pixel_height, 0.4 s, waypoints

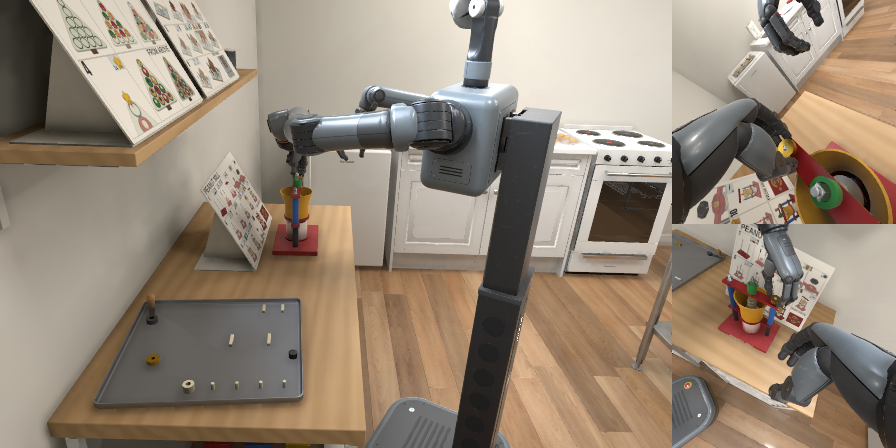R 78 467 1708, 21 94 -27, -98 21 -4, 40, tips 17 18 124, 26 75 125, 6 75 124, -15 75 121. L -116 513 1610, 0 100 0, -31 0 -95, 28, tips 17 -22 124, 25 -67 125, 6 -66 125, -14 -42 57. Base. Camera 739, 1 40 92, 100 -3 0

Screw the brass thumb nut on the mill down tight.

R352154273500500500499t500500500i500500500m500500500r500500500 L297173227500423500501t500499500i500499500m500500500r500500500 B500500500
